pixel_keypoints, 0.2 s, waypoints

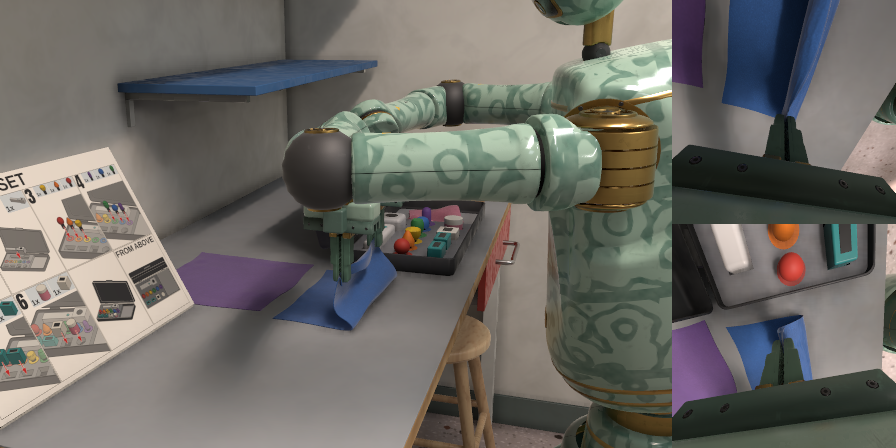R 71 27 1326, 4 93 36, 95 8 -31, 3. L 10 78 1152, 1 97 26, 95 8 -31, 2. Base. Camera 469, -1 -96 -27

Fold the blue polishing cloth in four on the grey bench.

R526431505521523506536524505 L493466505499576507488574506 B500499500
